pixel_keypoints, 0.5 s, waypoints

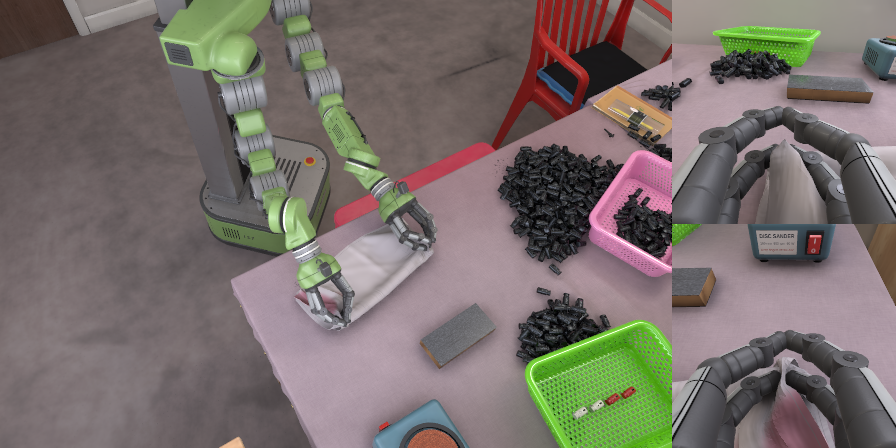R 13 204 1097, 46 89 9, -83 46 -31, 0, tips 18 -3 146, 18 5 148, -18 7 144, -18 -9 144. L 215 41 1201, 60 76 -24, -79 51 -33, 0, tips 18 3 146, 18 -6 148, -18 -7 148, -18 6 148. Camera 1087, 0 -55 -84

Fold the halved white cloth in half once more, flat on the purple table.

R478555493509624489498634488t500532476i500451457m500461470r500541469 L557459489t500466475i500548458m500549459r500452458
